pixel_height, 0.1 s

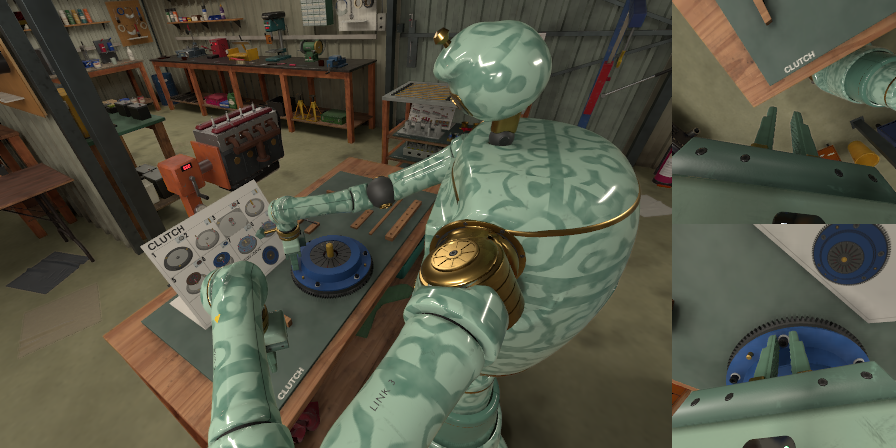R -182 691 732, 0 100 -1, -24 1 97, 16. L -171 541 305, 0 100 0, 97 0 22, 21. Base. Camera 750, -4 59 80, 100 7 0

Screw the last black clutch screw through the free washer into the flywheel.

R292264059501500500499 L263365208500500500500 B500500500
